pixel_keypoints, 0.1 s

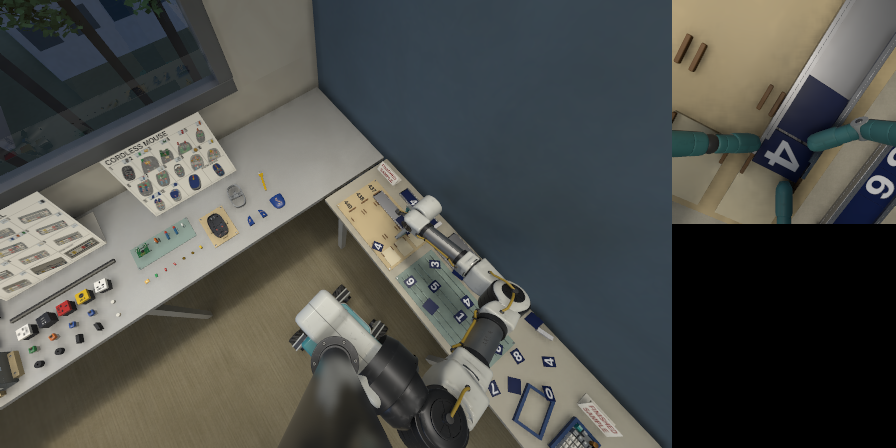R 326 28 1228, 2 28 96, 79 -60 16, 46, tips 0 -29 167, 26 15 167, -25 15 167. Base. Camera 1144, 0 -36 -93

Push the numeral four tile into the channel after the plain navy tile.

R577497500566513501574502499t500500500i496498500m504498500 B500500500
